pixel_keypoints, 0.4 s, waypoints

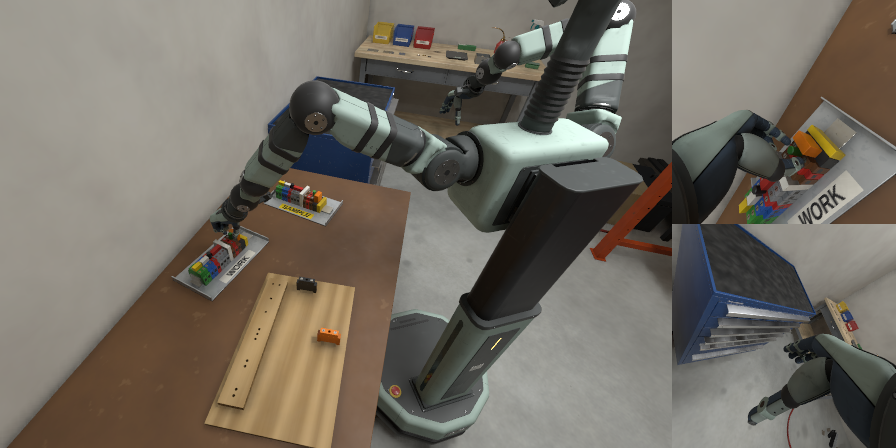R 398 -376 1090, -5 74 67, -27 -66 70, 81, tips 13 -10 103, 18 89 104, 3 89 105, -11 90 102. L -307 28 900, -5 75 66, 89 33 -31, 13, tips 13 -22 104, 13 -57 105, 6 -37 59, -8 -34 52. Base. Camera 718, 5 -74 -68

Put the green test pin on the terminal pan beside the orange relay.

R623285500 L385453482398509482387501485t500501500i500499500m499500504r500500502 B500500500
